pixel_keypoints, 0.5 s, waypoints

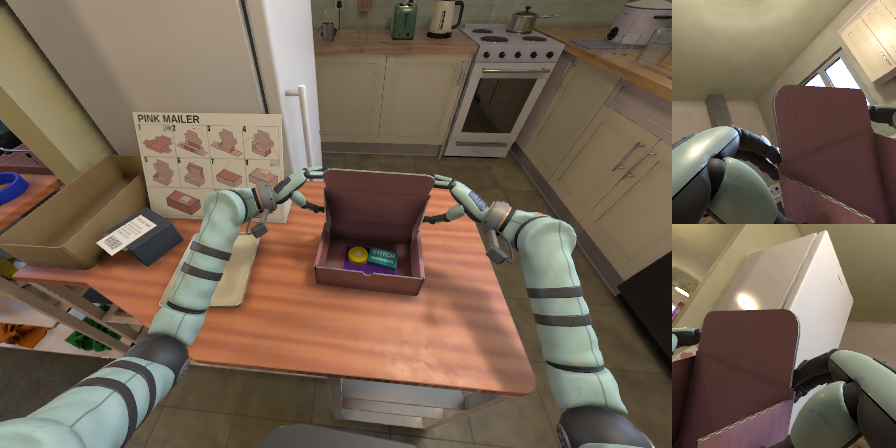R 179 -42 522, -74 13 66, -29 -95 -13, 53, tips 12 6 105, 18 72 106, 4 72 106. L -17 -63 546, 84 28 46, -41 88 22, 54, tips 12 -6 105, 18 -72 106, 3 -72 105. Base. Head 9 38. Camera 1347, -2 -69 -73

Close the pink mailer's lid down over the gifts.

R650468486588499501581455483t503501500i500500500 L437440489484483501497443484t503496500i500500500m500500500 B500500500
